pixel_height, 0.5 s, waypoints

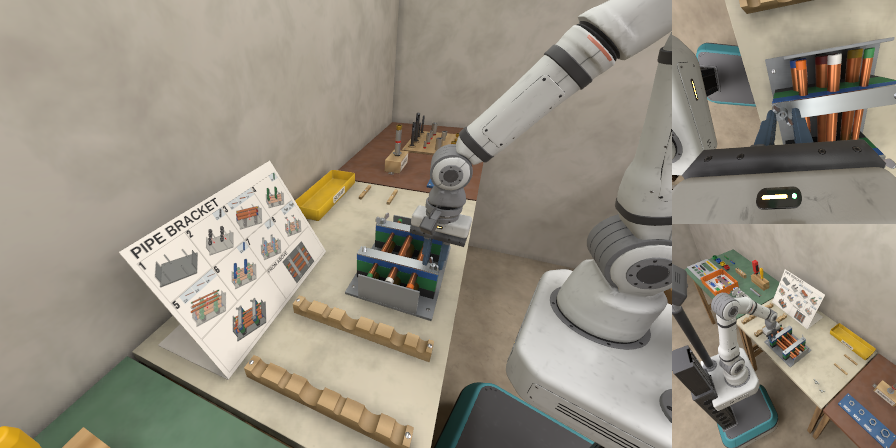R 202 450 531, 0 100 1, -87 -1 49, 22. Base. Camera 558, -2 54 84, 100 4 0

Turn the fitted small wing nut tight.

R433261107499507501499 B500500500
